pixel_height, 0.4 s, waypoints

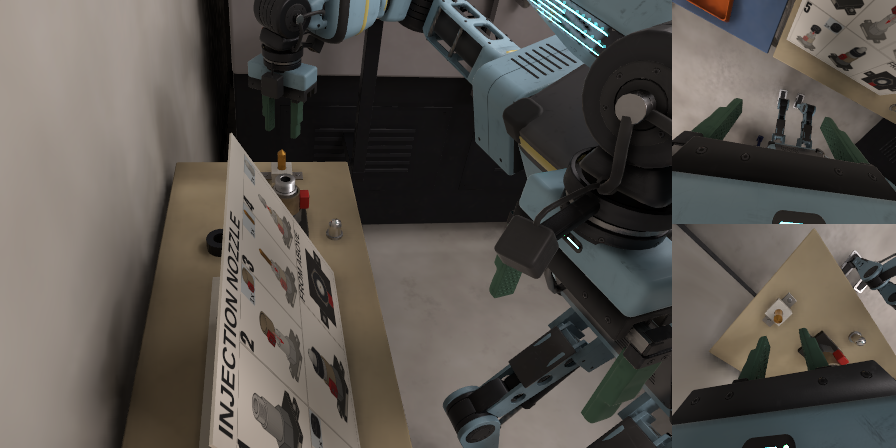R -61 515 880, 1 100 -1, 91 -2 -42, 42. L 187 325 264, 0 100 0, -34 0 94, 110. Base. Camera 636, 5 64 76, 100 -7 0

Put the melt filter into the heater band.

R281132103501485500500 L548338311 B500500500
